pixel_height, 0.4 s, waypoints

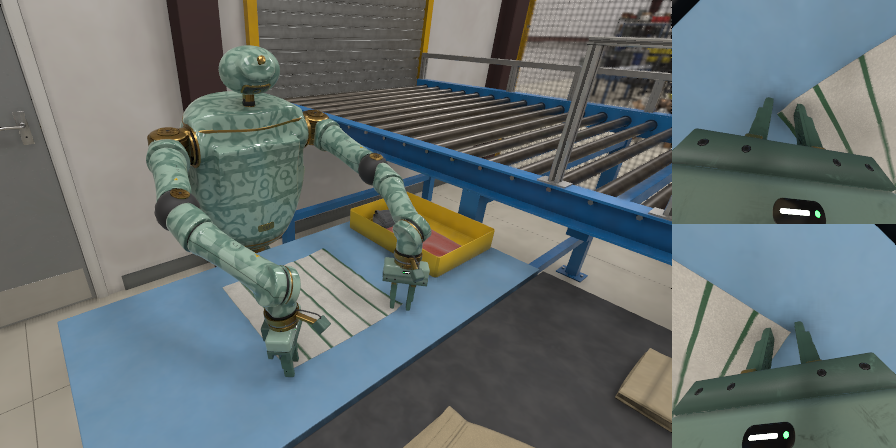R -78 641 581, 10 99 2, -12 3 -99, 30. L 186 641 787, -5 99 -10, -99 -3 13, 30. Base. Camera 655, 1 46 89, 100 -3 0

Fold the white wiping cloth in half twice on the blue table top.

R290364008500501500490 L399305008501500499490 B500500500
